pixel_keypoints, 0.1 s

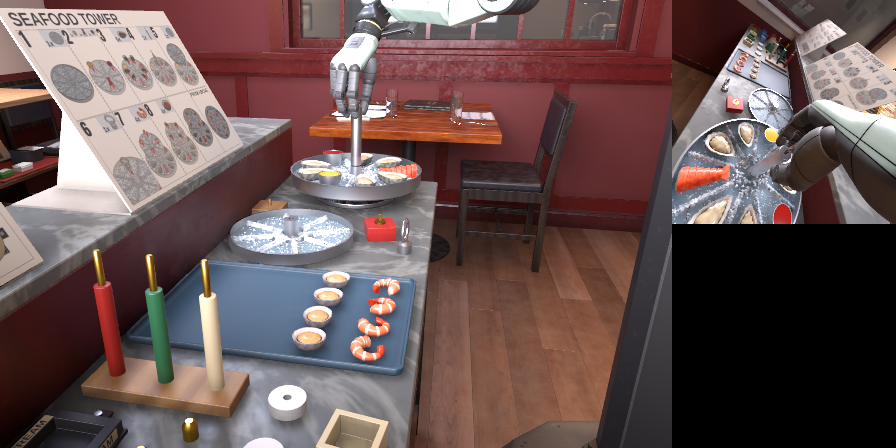R 48 -262 1214, 0 93 36, -56 30 -77, 32, tips 20 31 148, 31 81 150, 8 82 150, -13 48 79. Base. Camera 404, 0 -93 -36

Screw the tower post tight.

R521245499526325497515329502t500500500i500499500m500500500r500500499 B500500500
